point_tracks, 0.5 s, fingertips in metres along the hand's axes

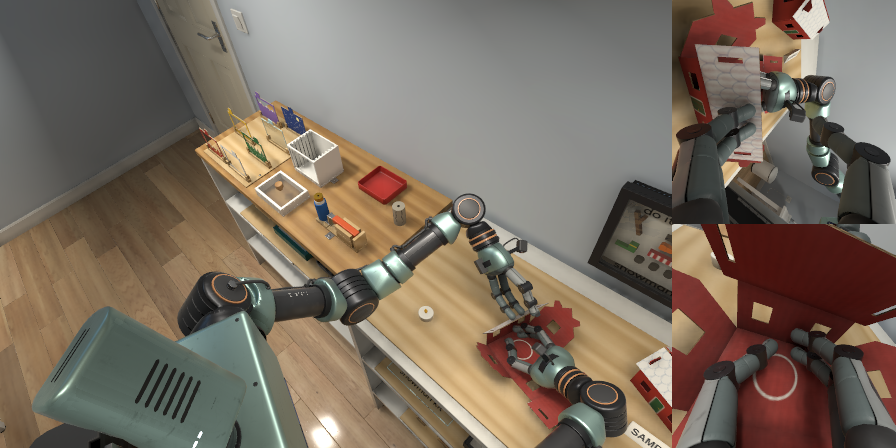R 413 263 959, -27 -28 92, 71 -70 -1, 14, tips 0 -15 146, 12 16 147, -12 15 147. L 389 178 867, 43 88 -20, 4 -24 -97, 63, tips 0 40 146, 12 -39 146, -12 -40 146. Base. Camera 982, -18 -65 -74
0: (554.3, 368.9, 0.848)
1: (509.8, 342.6, 0.959)
2: (520.2, 332.3, 0.959)
3 thumb: (0.000, -0.015, 0.146)
4 index: (0.012, 0.016, 0.147)
5 middle: (-0.012, 0.015, 0.147)
10: (493.0, 257.0, 0.891)
11: (532.2, 308.0, 0.827)
12: (513.2, 309.6, 0.907)
13 thumb: (0.000, 0.040, 0.146)
14 index: (0.012, -0.039, 0.146)
15 middle: (-0.012, -0.040, 0.146)
base: (0.000, 0.000, 0.000)

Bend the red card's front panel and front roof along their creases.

0: (562.1, 371.6, 0.825)
1: (512.9, 346.5, 0.935)
2: (528.6, 332.9, 0.937)
3 thumb: (0.000, -0.024, 0.146)
4 index: (0.012, 0.021, 0.147)
5 middle: (-0.012, 0.021, 0.147)
10: (453.4, 231.8, 0.917)
11: (481.7, 284.4, 0.881)
12: (471.8, 277.9, 0.958)
13 thumb: (0.000, 0.037, 0.146)
14 index: (0.012, -0.035, 0.146)
15 middle: (-0.012, -0.036, 0.146)
